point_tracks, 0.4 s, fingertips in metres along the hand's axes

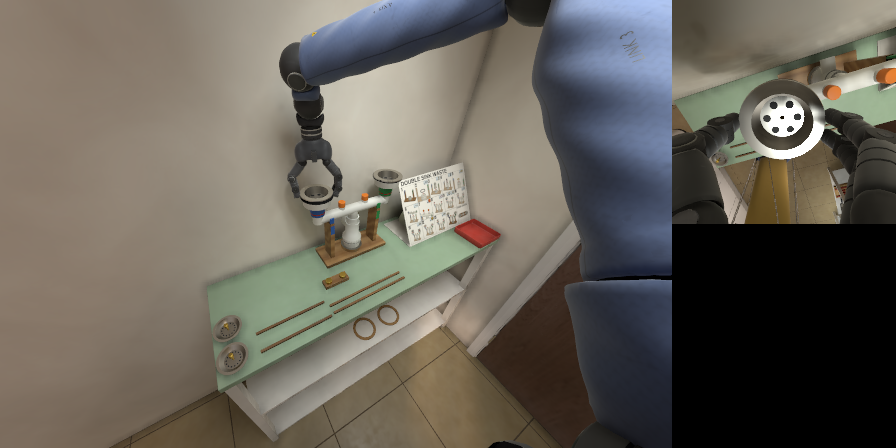R -64 -111 752, 3 78 63, 99 -11 9, 106, tips 0 -67 176, 15 61 178, -15 61 178. Base. Head -8 38. Camera 717, 0 -78 -62
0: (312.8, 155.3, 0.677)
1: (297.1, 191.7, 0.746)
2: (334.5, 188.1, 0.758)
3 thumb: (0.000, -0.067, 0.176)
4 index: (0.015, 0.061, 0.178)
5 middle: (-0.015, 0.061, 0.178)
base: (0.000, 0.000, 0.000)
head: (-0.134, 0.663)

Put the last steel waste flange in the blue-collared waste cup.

0: (312.9, 155.5, 0.677)
1: (296.6, 191.9, 0.746)
2: (335.1, 188.2, 0.759)
3 thumb: (0.000, -0.070, 0.176)
4 index: (0.015, 0.063, 0.178)
5 middle: (-0.015, 0.064, 0.178)
head: (-0.132, 0.663)
